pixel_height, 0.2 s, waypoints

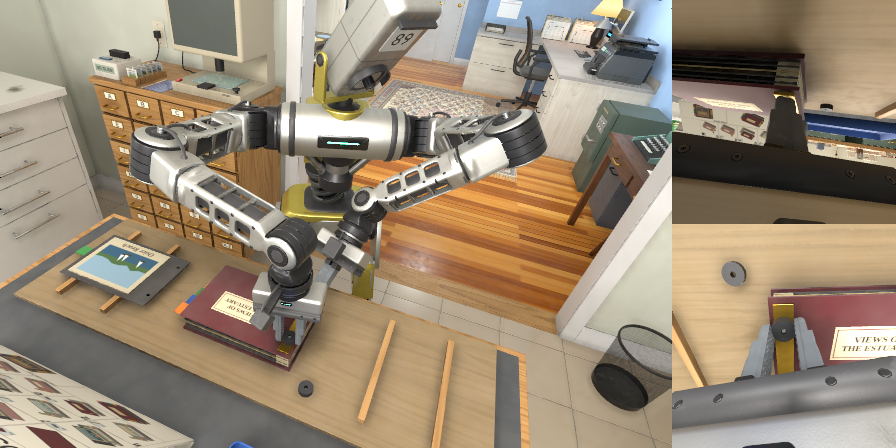R -33 555 416, 1 100 0, -99 1 16, 24. L 9 557 519, -46 69 -55, 77 0 -64, 0. Base. Camera 626, 5 59 80, 100 -9 0

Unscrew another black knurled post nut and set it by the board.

R288334071499441500476 L315293065501500499500
